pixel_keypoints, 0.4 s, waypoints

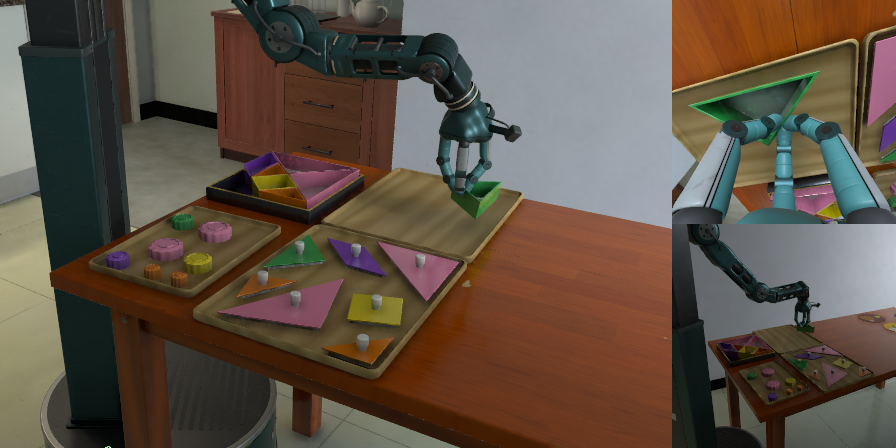R 224 -67 1274, -3 92 40, -95 9 -29, 0, tips 0 -10 152, 6 3 151, -6 3 151. Base. Camera 530, 4 -91 -40

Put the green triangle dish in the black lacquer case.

R562323551565411559550418545t500522486i475486480m525485479 B500500500
